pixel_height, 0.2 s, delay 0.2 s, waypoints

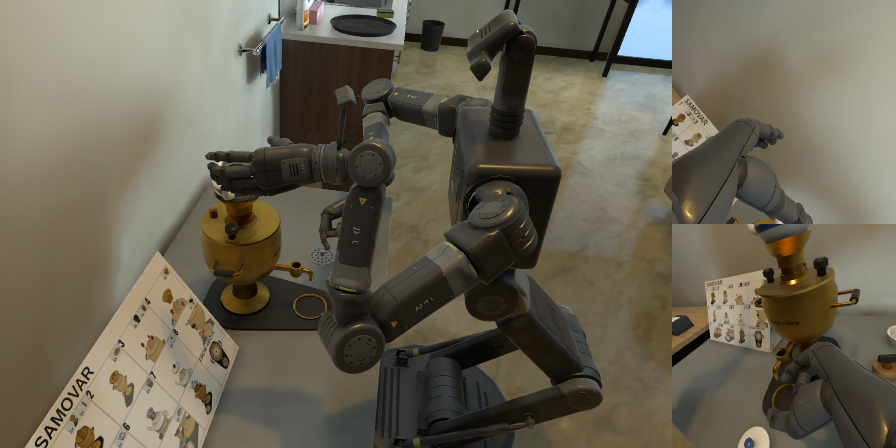R 49 752 926, 5 63 -78, -100 0 -6, 23, tips 15 20 124, 15 73 126, 7 43 74, -10 40 66, -22 39 60. L -129 406 738, -65 24 72, 74 1 67, 96, tips 15 12 123, 21 -106 124, 4 -106 125, -13 -107 122, -28 -104 102. Base. Camera 921, 4 60 80, 100 -6 0

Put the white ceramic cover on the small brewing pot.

R352277091499500500499t500500500i500500500m500500500r500500500l500501500 L243149515500499500500 B500500500
